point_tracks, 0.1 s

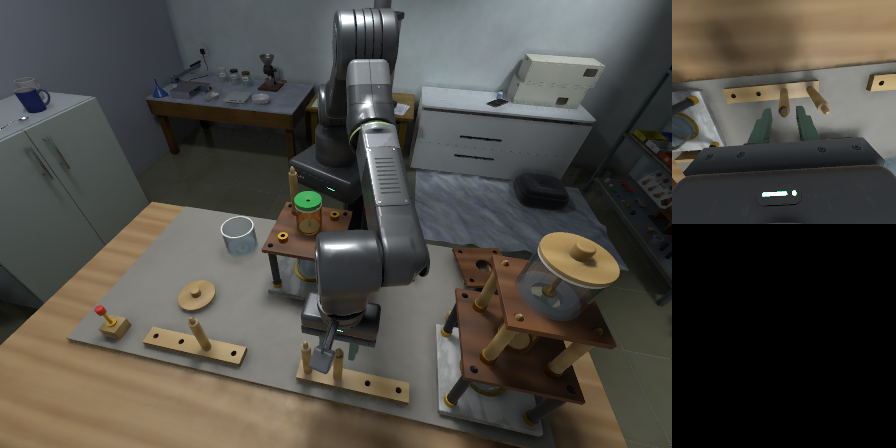R 5 213 523, -2 74 67, -98 -15 14, 34. Base. Camera 655, 2 -74 -67
0: (340.5, 309.0, 0.442)
1: (354.0, 351.3, 0.519)
2: (322.6, 344.6, 0.527)
base: (0.000, 0.000, 0.000)

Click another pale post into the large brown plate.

0: (339.8, 318.1, 0.460)
1: (352.9, 357.8, 0.537)
2: (322.5, 351.2, 0.544)
